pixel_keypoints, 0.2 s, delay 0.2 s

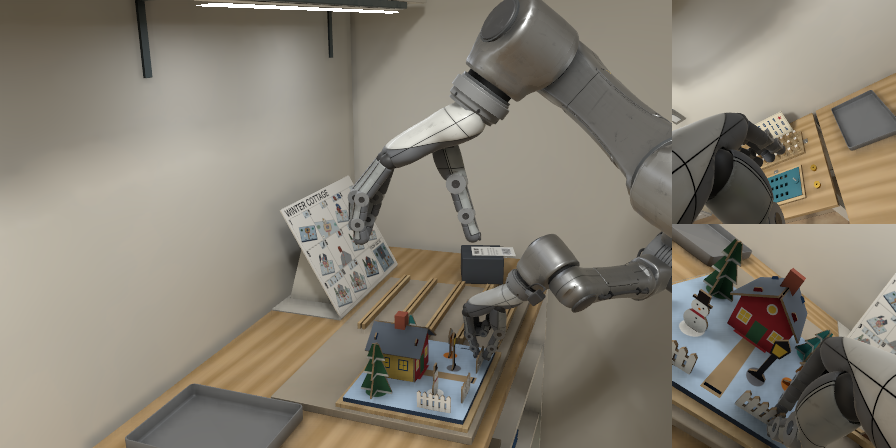R 285 250 1327, -1 96 30, -90 -13 41, 0, tips 17 40 134, 18 57 136, 7 47 72, -11 45 64. L 93 6 770, 4 96 27, 99 0 -14, 104, tips 9 10 133, 25 -112 135, 6 -113 135, -11 -113 131. Base. Camera 1465, -3 -96 -27

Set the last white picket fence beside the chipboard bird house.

R647604500649691499636687501t499495500i499506500m500500500r500500500 B500500500
